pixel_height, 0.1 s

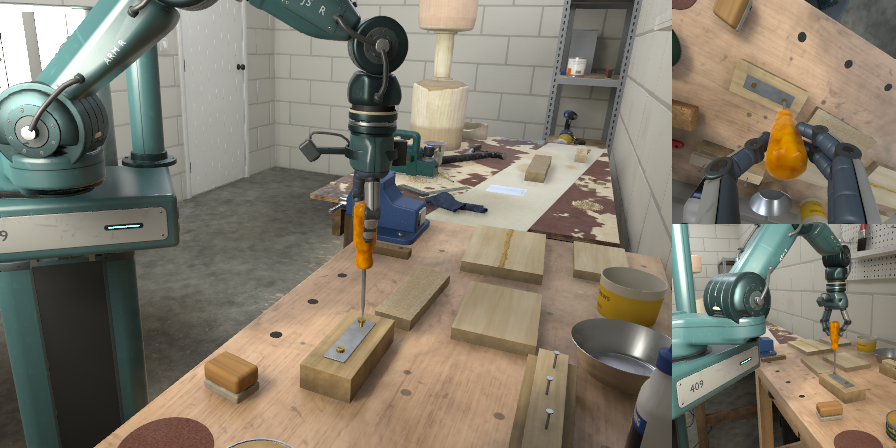R 48 231 651, 0 100 0, -6 0 100, 19, tips 0 -17 121, 10 18 122, -10 15 122. Camera 417, 1 33 94, 100 -3 0

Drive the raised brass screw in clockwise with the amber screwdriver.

R365230182500500500485t500523490i500477490m500483493
